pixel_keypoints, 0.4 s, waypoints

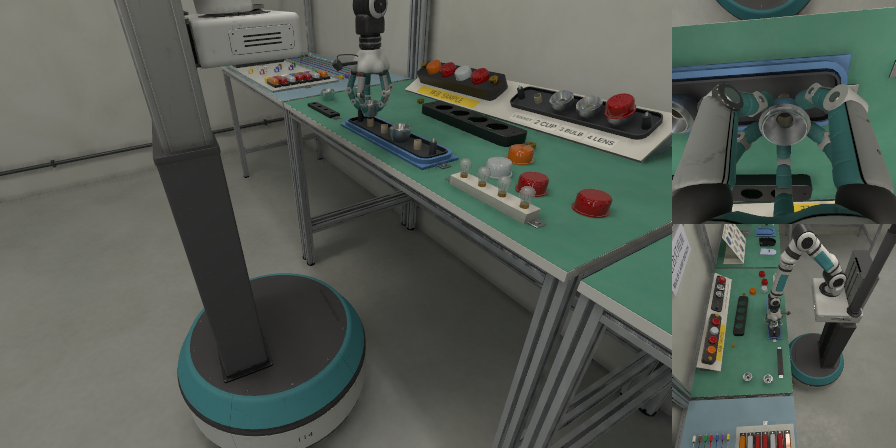R 100 -347 1086, 5 84 53, 52 -48 71, 50, tips 0 -32 147, 32 -10 146, 20 27 146, -20 27 146, -30 -10 146. Base. Camera 1167, -6 -84 -53

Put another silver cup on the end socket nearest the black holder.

R533267510529335515537328505t500509497i488503496m493489495r507491496l510503496 B500500500
